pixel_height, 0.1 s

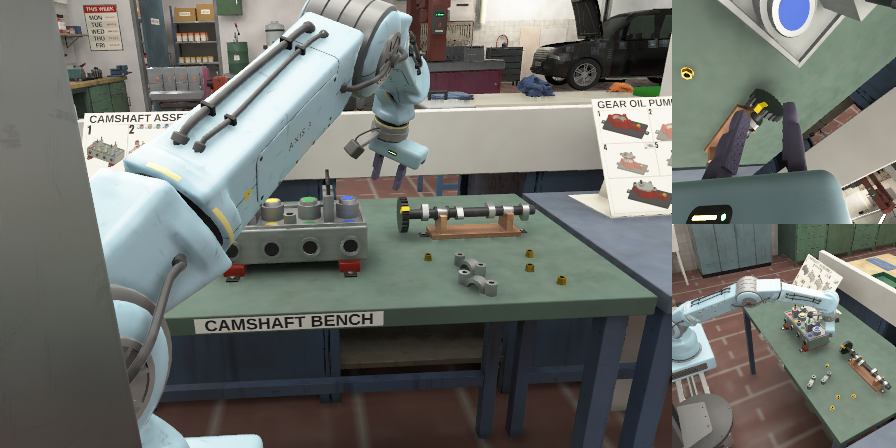R 78 236 934, -17 93 32, -82 -32 48, 36. Base. Camera 395, -1 34 94, 100 2 0

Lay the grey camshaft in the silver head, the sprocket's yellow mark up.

R385177149511466479500 B500500500
